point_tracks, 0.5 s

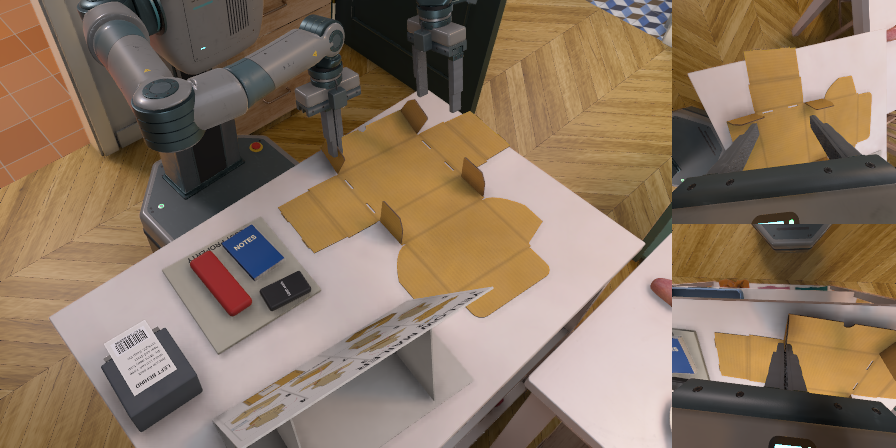R -2 -162 1311, 10 74 66, 82 -44 37, 2. L 220 -272 1300, 14 77 62, 55 46 -70, 95. Base. Camera 1021, 3 -60 -80
0: (328.2, 99.8, 1.232)
1: (330.1, 150.3, 1.307)
2: (338.4, 146.3, 1.315)
10: (435.3, 43.4, 1.226)
11: (455.7, 105.4, 1.260)
12: (420.1, 88.5, 1.340)
base: (0.000, 0.000, 0.000)

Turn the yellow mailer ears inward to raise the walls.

0: (357.3, 132.5, 1.187)
1: (340.2, 162.0, 1.293)
2: (347.9, 158.1, 1.300)
10: (433.4, 51.9, 1.244)
11: (453.5, 112.7, 1.278)
12: (418.5, 95.7, 1.358)
